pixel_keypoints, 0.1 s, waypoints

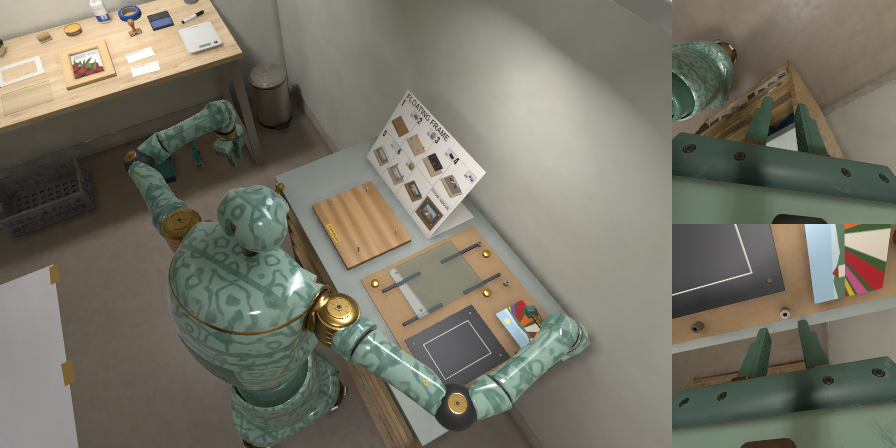R 498 354 1073, 1 55 84, 90 -38 23, 34. L -350 -225 1439, 3 54 84, 36 -79 49, 28. Base. Camera 1201, -2 -54 -84

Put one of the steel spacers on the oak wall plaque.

R701686530676713528692699527 L391366500403395500396410500 B500499500
